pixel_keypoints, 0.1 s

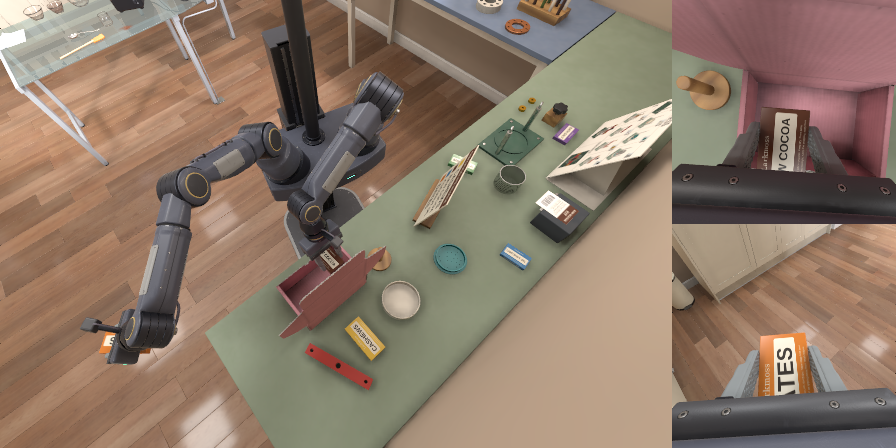R -530 282 759, -73 32 60, 0 -88 47, 54. L -16 105 928, 27 66 70, -76 60 -27, 54. Base. Camera 1028, -5 -47 -88

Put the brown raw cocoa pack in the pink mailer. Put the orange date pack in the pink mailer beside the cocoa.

R298665500277694502286651498 L482528534485575532502555529 B500500500
